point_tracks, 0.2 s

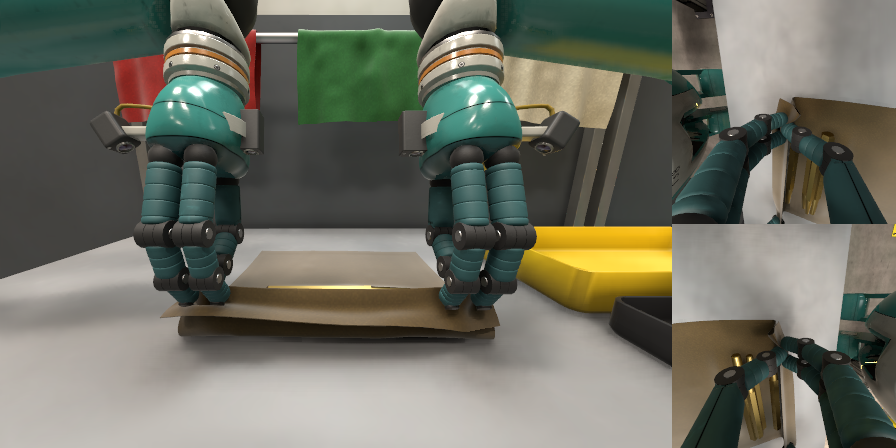R 96 47 181, 0 100 -5, 0 -5 -100, 0, tips 0 -5 145, 12 5 147, -12 4 147. L -100 45 183, 1 100 -4, 1 4 100, 0, tips 0 6 146, 12 -4 147, -12 -4 147. Base. Head 0 13. Camera 134, 0 -98 -22
0: (458.0, 129.4, 0.187)
1: (455.2, 281.7, 0.191)
2: (469.2, 287.3, 0.171)
3: (0.000, -0.005, 0.145)
4: (0.012, 0.005, 0.147)
5: (-0.012, 0.004, 0.147)
10: (208.0, 128.3, 0.188)
11: (212.4, 279.0, 0.193)
12: (198.1, 284.3, 0.173)
13: (0.000, 0.006, 0.146)
14: (0.012, -0.004, 0.147)
15: (-0.012, -0.004, 0.147)
base: (0.000, 0.000, 0.000)
head: (0.001, 0.219)

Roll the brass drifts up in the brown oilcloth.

0: (458.7, 129.5, 0.186)
1: (455.9, 281.9, 0.191)
2: (470.0, 287.5, 0.171)
3: (0.000, 0.015, 0.133)
4: (0.012, -0.012, 0.138)
5: (-0.012, -0.013, 0.138)
10: (207.4, 128.4, 0.188)
11: (211.7, 279.4, 0.193)
12: (197.4, 284.8, 0.173)
13: (0.000, -0.016, 0.133)
14: (0.012, 0.013, 0.138)
15: (-0.012, 0.013, 0.138)
head: (0.001, 0.221)
